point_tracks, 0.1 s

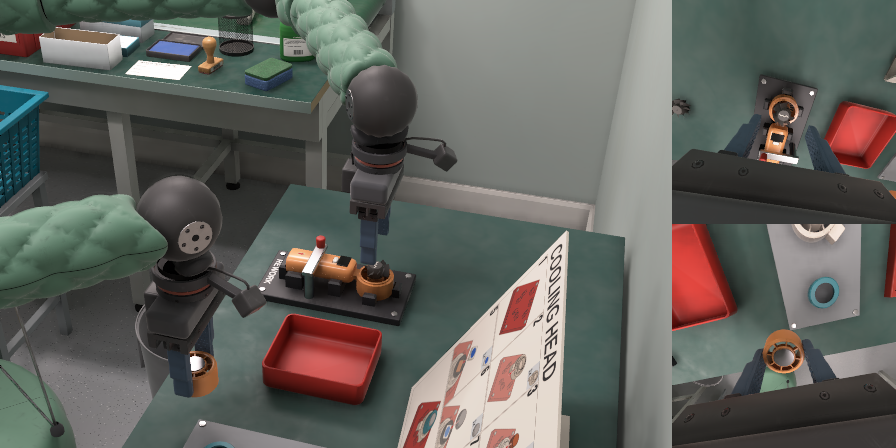R -165 168 1064, -1 83 55, -27 53 -80, 50. L 53 22 1242, -1 83 56, -27 53 -80, 62. Camera 801, 1 -83 -55
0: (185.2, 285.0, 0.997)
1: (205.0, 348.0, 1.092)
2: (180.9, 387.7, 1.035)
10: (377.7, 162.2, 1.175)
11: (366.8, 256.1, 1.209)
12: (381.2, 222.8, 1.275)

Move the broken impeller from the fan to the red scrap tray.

0: (184.9, 285.3, 0.997)
1: (203.3, 350.9, 1.088)
2: (182.5, 385.1, 1.039)
10: (377.8, 164.2, 1.176)
11: (366.9, 257.9, 1.210)
12: (381.2, 224.5, 1.276)
